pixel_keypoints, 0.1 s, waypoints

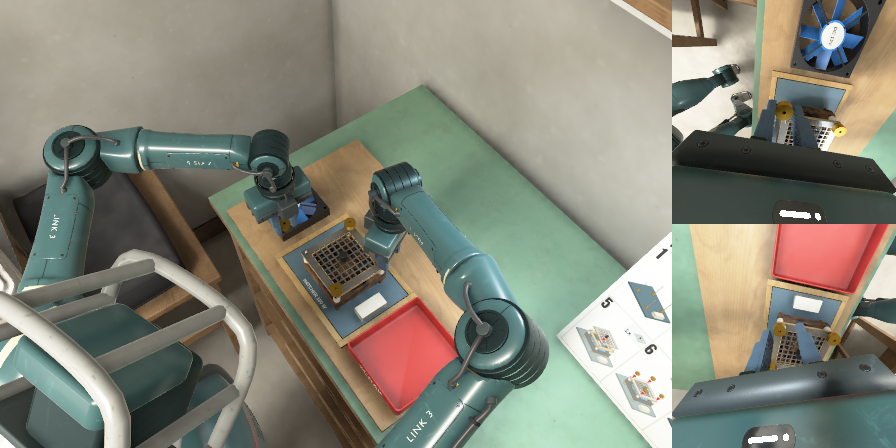R 95 56 1023, 2 54 84, -52 73 -45, 33. L -98 -1 1081, 4 54 84, 85 -46 25, 23. Base. Camera 1854, -3 -54 -84

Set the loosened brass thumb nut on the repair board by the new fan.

R549479511553519510538550510 L408409529428469518410463534 B500500500
